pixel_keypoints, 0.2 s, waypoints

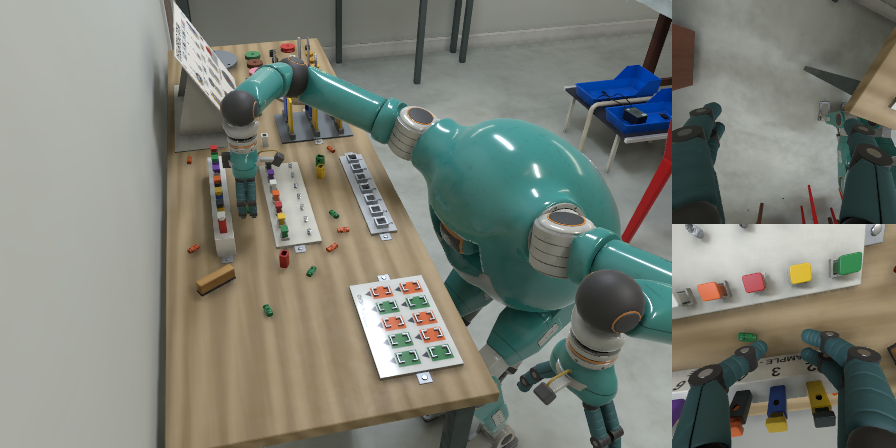R -193 -42 1334, -1 79 61, 9 61 -79, 36, tips 0 -27 146, 12 26 146, -12 26 147. L 312 272 829, 1 79 62, -49 -53 69, 126, tips 0 75 145, 12 -74 147, -12 -74 147. Base. Camera 1640, 0 -79 -61

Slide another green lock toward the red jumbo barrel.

R406392530412449530410472528t500501500i500500500m500501499 L747711500688738500767856500 B499500500
